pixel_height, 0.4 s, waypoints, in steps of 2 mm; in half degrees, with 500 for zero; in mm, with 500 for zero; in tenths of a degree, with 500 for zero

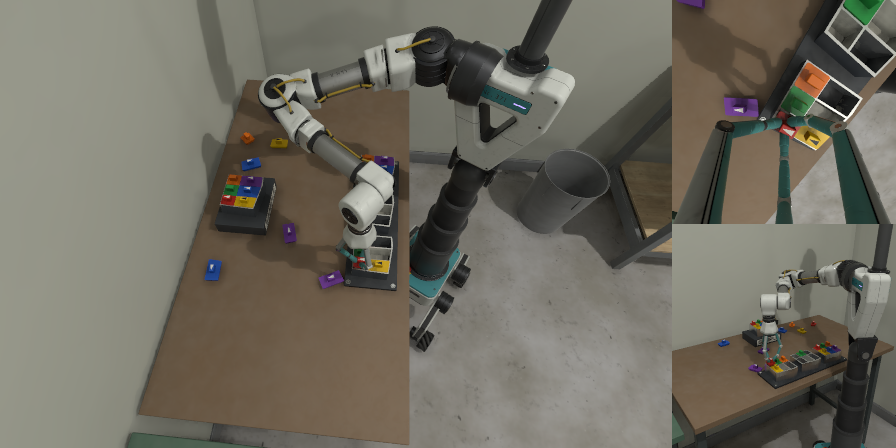R 70 997 458, 5 100 0, 100 -5 -8, 10, tips 0 -10 198, 10 6 199, -11 7 199. Base. Camera 1946, 0 86 50, 100 0 0

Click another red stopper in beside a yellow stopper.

R358261467500500500490t500513495i479490491m521490492 B500500500
